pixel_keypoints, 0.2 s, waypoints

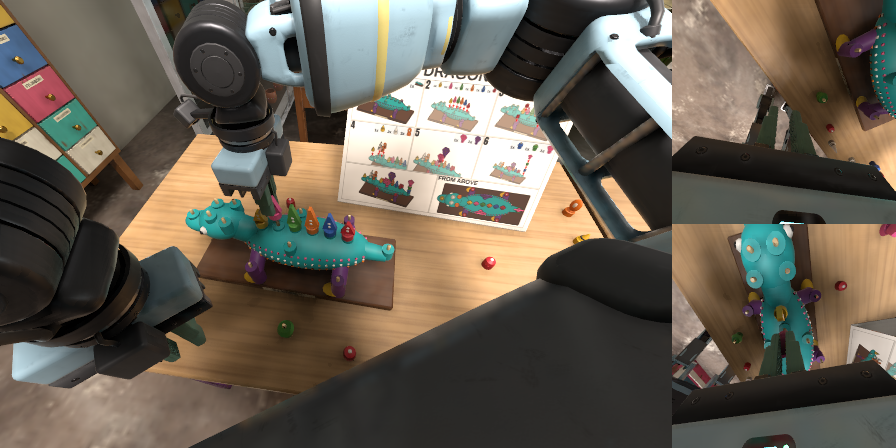R -104 -31 408, 0 60 80, 16 -79 60, 7. L -169 129 288, 1 60 80, 82 -46 34, 18. Base. Camera 471, 0 -60 -80

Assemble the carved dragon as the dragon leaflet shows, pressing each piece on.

R414377516432480518435466507 L270615499 B500500500
